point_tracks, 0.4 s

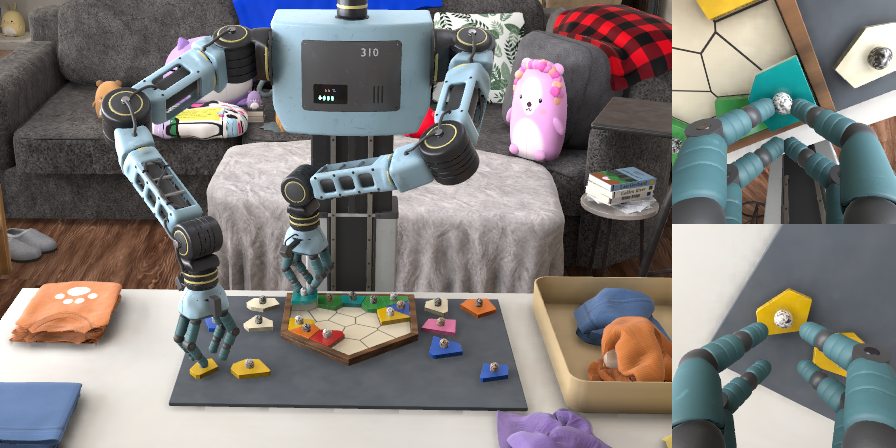R -230 232 1780, 4 94 33, 80 -23 55, 24, tips 19 -20 131, 19 20 131, -19 20 131, -19 -19 131. L -56 122 2032, 4 90 44, -88 -18 44, 10, tips 18 12 131, 19 -14 131, -19 -6 128, -19 6 128. Base. Camera 1755, 0 -92 -39
0: (201.4, 290.6, 1.741)
1: (196.2, 355.7, 1.768)
2: (217.7, 348.3, 1.793)
3: (0.019, -0.020, 0.131)
4: (0.019, 0.020, 0.131)
5: (-0.019, 0.020, 0.131)
6: (-0.019, -0.019, 0.131)
10: (304.2, 230.2, 1.979)
11: (301.3, 281.0, 2.039)
12: (313.9, 283.9, 2.026)
13: (0.018, 0.012, 0.131)
14: (0.019, -0.014, 0.131)
15: (-0.019, -0.006, 0.128)
16: (-0.019, 0.006, 0.128)
base: (0.000, 0.000, 0.000)

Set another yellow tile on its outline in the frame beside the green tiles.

0: (201.8, 300.1, 1.747)
1: (196.6, 364.8, 1.775)
2: (218.0, 357.3, 1.799)
6: (-0.019, -0.020, 0.131)
10: (303.9, 236.5, 1.990)
11: (302.8, 287.4, 2.048)
12: (311.3, 289.3, 2.039)
13: (0.019, 0.001, 0.126)
14: (0.019, 0.003, 0.124)
15: (-0.019, 0.002, 0.125)
16: (-0.019, -0.001, 0.125)
